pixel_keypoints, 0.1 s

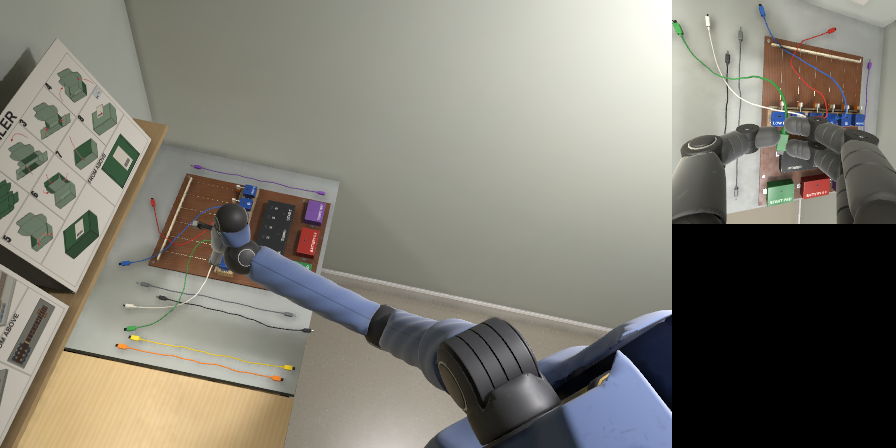R -332 54 1523, -31 25 92, 21 -92 32, 5, tips 0 -16 159, 15 9 160, -15 13 161. Base. Camera 1557, 12 -54 -83

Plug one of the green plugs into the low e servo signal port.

R377489514374505517376497514t500505498i500495498m500495498 B500500500
